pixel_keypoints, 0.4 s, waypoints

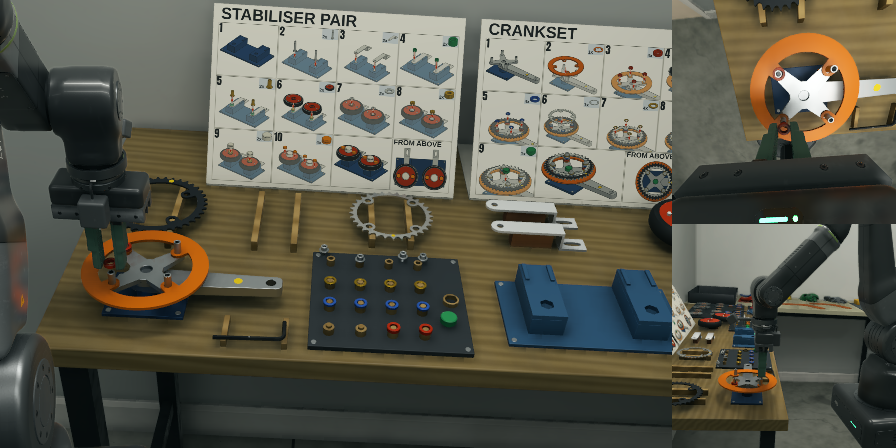R -292 44 1043, -5 82 57, 100 5 2, 17. Base. Camera 737, 5 -82 -57

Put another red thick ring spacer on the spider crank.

R264440504262556504287558504 B500500500
